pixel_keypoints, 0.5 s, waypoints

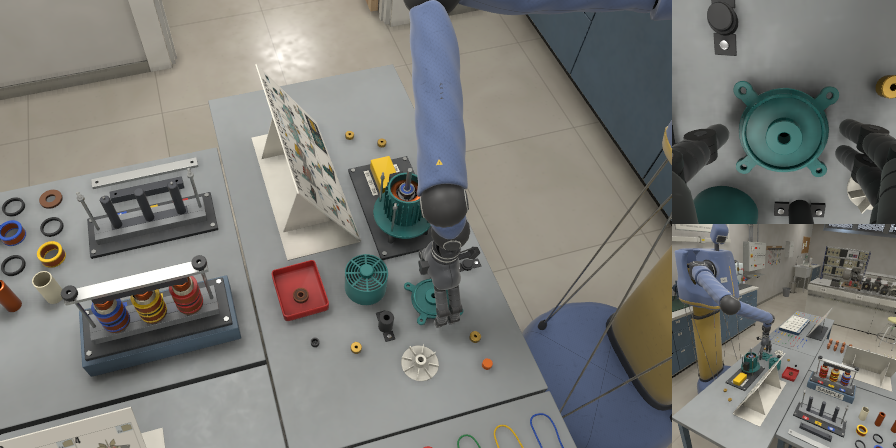R 230 162 1476, 1 56 83, 26 79 -55, 116, tips 0 -70 177, 15 68 178, -15 68 178. Base. Camera 1357, 0 -56 -83

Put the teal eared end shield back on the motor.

R602569511587573509605643511t500500500i500500500m500500500 B499500500
